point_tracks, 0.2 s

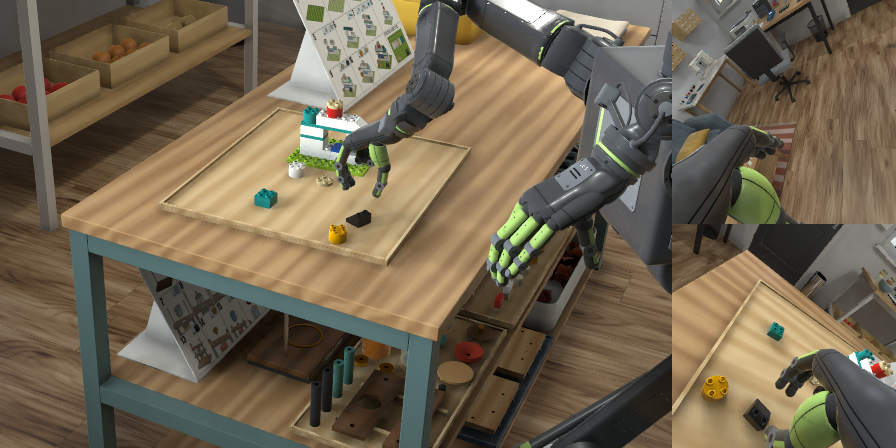R 46 -67 1830, -5 87 49, -85 -30 45, 41, tips 15 19 124, 24 75 125, 6 75 125, -10 40 66, -21 39 59. L 241 45 1214, -4 87 49, 98 -6 19, 96, tips 15 12 123, 21 -106 124, 4 -106 125, -13 -107 122, -28 -104 102. Base. Camera 912, 4 -87 -49
0: (365.8, 121.5, 1.771)
1: (376.7, 189.7, 1.816)
2: (346.6, 179.8, 1.844)
3: (0.015, 0.019, 0.124)
4: (0.024, 0.075, 0.125)
5: (0.006, 0.075, 0.125)
6: (-0.010, 0.040, 0.066)
7: (-0.021, 0.039, 0.059)
10: (558.7, 168.9, 1.156)
11: (590.1, 258.7, 1.225)
12: (495.6, 265.0, 1.203)
13: (0.015, 0.012, 0.123)
14: (0.021, -0.106, 0.124)
15: (0.004, -0.106, 0.125)
16: (-0.013, -0.107, 0.122)
17: (-0.028, -0.104, 0.102)
base: (0.000, 0.000, 0.000)

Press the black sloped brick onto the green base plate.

0: (365.7, 122.2, 1.772)
1: (377.7, 189.3, 1.821)
2: (345.2, 181.6, 1.841)
3: (0.015, 0.018, 0.124)
4: (0.024, 0.076, 0.125)
6: (-0.010, 0.041, 0.066)
7: (-0.022, 0.039, 0.059)
10: (558.4, 168.8, 1.156)
11: (590.0, 258.6, 1.225)
12: (495.4, 264.9, 1.204)
